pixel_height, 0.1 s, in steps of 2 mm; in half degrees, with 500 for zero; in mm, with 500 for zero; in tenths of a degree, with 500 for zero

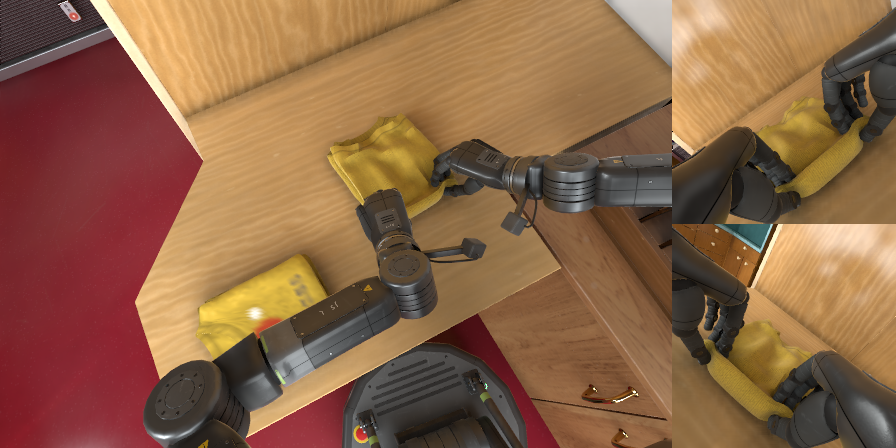R 175 700 327, -31 95 7, -70 -28 66, 10, tips 16 32 125, 21 57 125, 4 56 126, -13 54 122, -28 55 109. L 77 700 269, 7 95 31, 29 28 -92, 7, tips 15 -31 126, 21 -52 126, 4 -55 126, -12 -54 122, -28 -55 109. Base. Camera 1532, -3 94 34, 100 3 0

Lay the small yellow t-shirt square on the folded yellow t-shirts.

R440182415500500501490t499508499i500495500m500494499r500494499l501495500 L390212415501500501493t499497498i500504499m500507499r500506500l500505500 B500500500
